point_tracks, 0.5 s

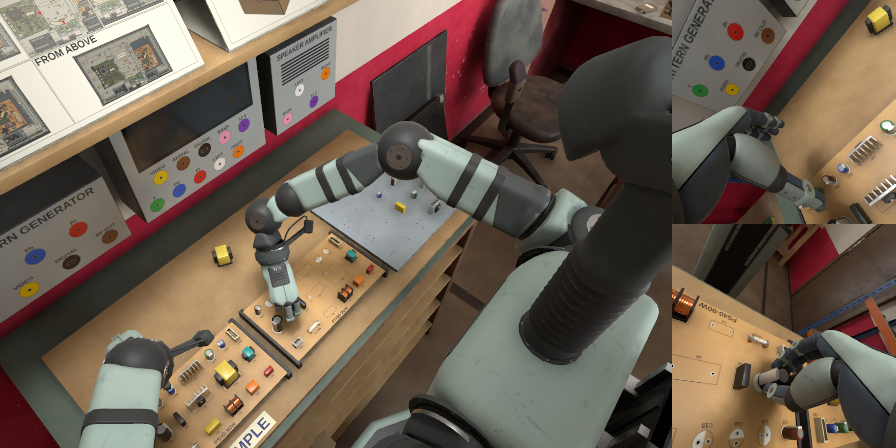R -93 168 941, -1 65 76, 31 73 -61, 15, tips 12 26 104, 19 53 105, 4 53 105, -8 36 46. L -309 231 764, -3 63 78, 75 52 -40, 81, tips 13 10 103, 18 -89 104, 3 -89 105, -11 -90 102. Base. Camera 904, 3 -63 -78
0: (284.6, 272.6, 0.849)
1: (287.1, 299.2, 0.951)
2: (291.3, 313.5, 0.930)
3: (0.012, 0.026, 0.104)
4: (0.019, 0.053, 0.105)
5: (0.004, 0.053, 0.105)
6: (-0.008, 0.036, 0.046)
10: (122.6, 330.9, 0.671)
11: (165.2, 384.0, 0.744)
12: (128.8, 344.5, 0.784)
13: (0.013, 0.010, 0.103)
14: (0.018, -0.089, 0.104)
15: (0.003, -0.089, 0.105)
16: (-0.011, -0.090, 0.102)
base: (0.000, 0.000, 0.000)

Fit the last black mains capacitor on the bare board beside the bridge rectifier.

0: (284.8, 273.0, 0.852)
1: (288.1, 302.4, 0.949)
2: (290.5, 310.7, 0.937)
3: (0.013, 0.043, 0.098)
4: (0.018, 0.044, 0.102)
5: (0.005, 0.045, 0.101)
6: (-0.008, 0.035, 0.047)
10: (122.6, 330.9, 0.671)
11: (165.1, 384.1, 0.744)
12: (128.7, 344.5, 0.784)
